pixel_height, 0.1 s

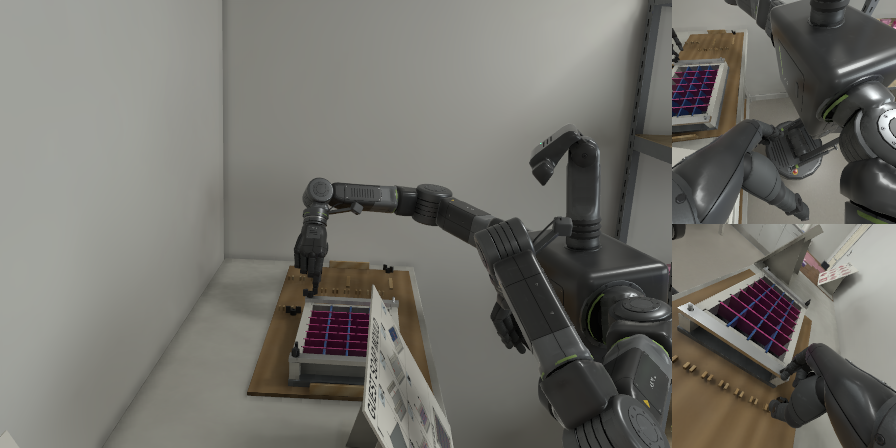R -27 564 1588, 0 100 0, -8 0 -100, 20, tips 15 21 124, 15 69 125, 6 44 73, -10 40 66, -21 39 59. L 362 458 1021, 55 81 -19, 12 -30 -95, 96, tips 15 12 123, 21 -106 124, 4 -106 125, -13 -107 122, -28 -104 102. Base. Camera 659, 1 25 97, 100 -4 0

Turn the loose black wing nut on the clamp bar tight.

R319283095500500500499t500500500i501499500m500500500r500500500l500501500 L548344202 B500500500
